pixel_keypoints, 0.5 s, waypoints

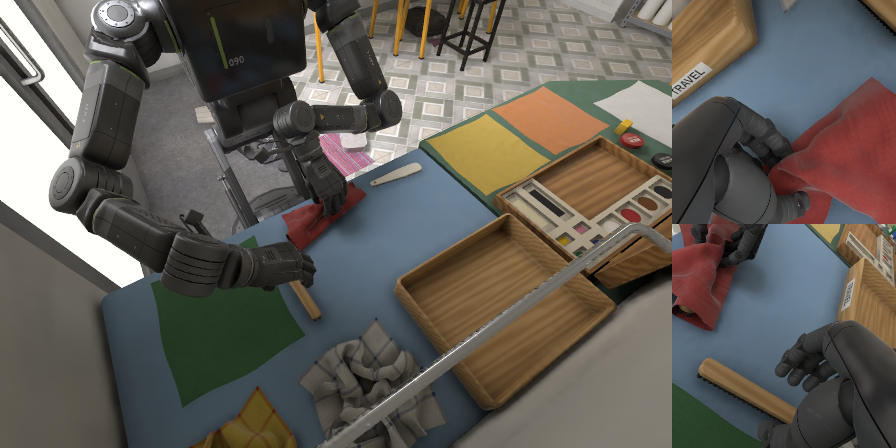R -101 104 621, 2 57 82, 84 -46 30, 42, tips 15 18 124, 21 75 125, 4 75 126, -13 76 122, -27 77 109. L -30 -38 799, 2 57 82, -64 -62 45, 22, tips 16 -22 125, 21 -61 125, 4 -59 126, -13 -55 122, -28 -54 109. Base. Camera 663, -2 -57 -82

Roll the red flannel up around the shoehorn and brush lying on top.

R436532500432592498462566501t500500500i500500500m500500500r500500500l500500500 L484421488484468485490477494t500486497i500505499m500504499r500501499l500499500 B500500500
